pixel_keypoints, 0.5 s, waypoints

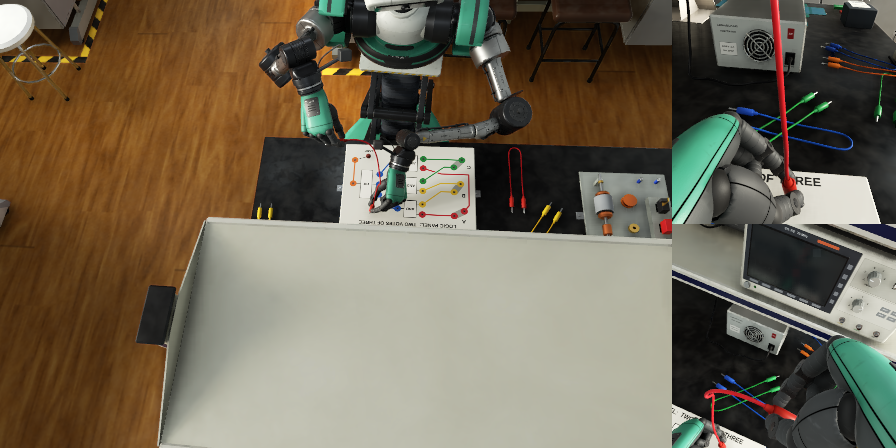R 11 -201 1150, 44 37 82, -7 92 -38, 0, tips 16 36 124, 17 57 124, 6 45 63, -10 43 56, -22 42 51. L 111 -52 1442, -55 50 67, -26 -86 43, 0, tips 17 -35 124, 16 -57 125, 6 -45 63, -10 -42 56, -22 -42 51. Base. Camera 1396, -8 -39 -92

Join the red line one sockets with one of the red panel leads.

R480330500504365501503380499t502514496i502486495m500500500r500500500l501499501 L561439501535470499536475502t502484494i503516493m500500500r499498499l501501500
